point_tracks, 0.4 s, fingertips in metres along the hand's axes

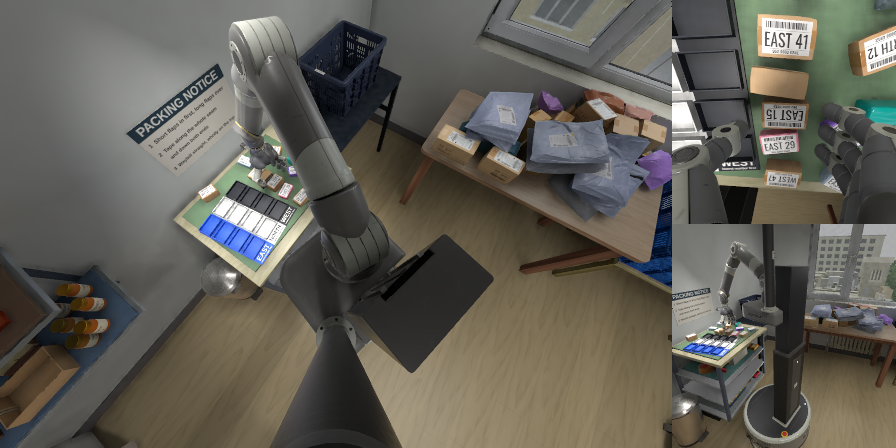R -298 -228 1026, 0 37 93, 53 -79 31, 89, tips 0 -58 176, 30 55 178, 0 55 178, -30 55 178. Base. Camera 983, 0 -36 -93
0: (261.9, 156.4, 0.914)
1: (262.5, 182.0, 1.009)
2: (277.2, 164.8, 1.043)
3 thumb: (0.000, -0.058, 0.176)
4 index: (0.030, 0.055, 0.178)
5 middle: (0.000, 0.055, 0.178)
6 ring: (-0.030, 0.055, 0.178)
base: (0.000, 0.000, 0.000)

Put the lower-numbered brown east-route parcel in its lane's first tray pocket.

0: (262.9, 158.6, 0.927)
1: (263.4, 183.6, 1.022)
2: (277.8, 166.6, 1.056)
3 thumb: (0.000, -0.057, 0.176)
